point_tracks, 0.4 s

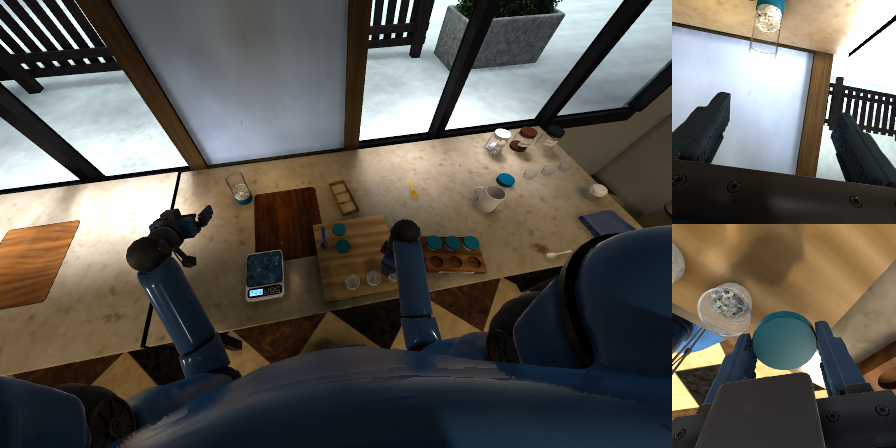R 190 145 859, 0 54 84, 57 -69 44, 57. L -422 -30 709, -15 -42 90, -98 16 -10, 94. Base. Head -10 57. Camera 894, 0 -54 -84
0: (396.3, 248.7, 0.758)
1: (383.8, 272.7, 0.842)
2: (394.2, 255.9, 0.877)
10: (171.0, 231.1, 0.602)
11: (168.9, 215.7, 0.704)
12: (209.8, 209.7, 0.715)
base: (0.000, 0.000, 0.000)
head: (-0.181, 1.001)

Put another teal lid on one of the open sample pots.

0: (397.2, 249.3, 0.759)
1: (385.3, 272.1, 0.845)
2: (394.3, 257.4, 0.875)
10: (171.2, 231.0, 0.602)
11: (169.1, 215.6, 0.704)
12: (209.9, 209.6, 0.716)
head: (-0.181, 1.000)
